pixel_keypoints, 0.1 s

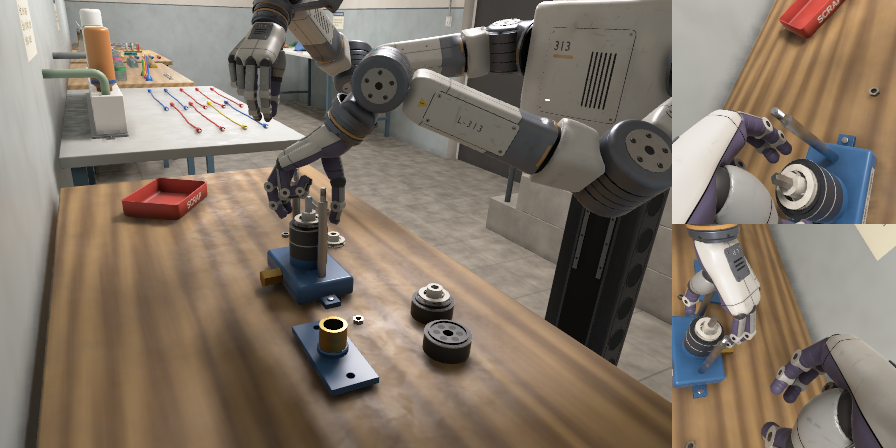R -113 -187 818, -2 93 37, -25 36 -90, 25, tips 15 27 124, 23 67 125, 6 67 126, -10 40 66, -22 39 60. L -40 -19 731, -2 93 38, 94 15 -31, 63, tips 15 -7 124, 24 -86 126, 6 -86 125, -10 -40 66, -22 -39 59. Base. Camera 1136, 3 -92 -38

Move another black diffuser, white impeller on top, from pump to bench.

R429213501435326498427333504t500500499i500499499m500500500r500500500l500500500 L474381512501506511446492512t500500500i500500499m500500500r500500500l500500500 B500500500
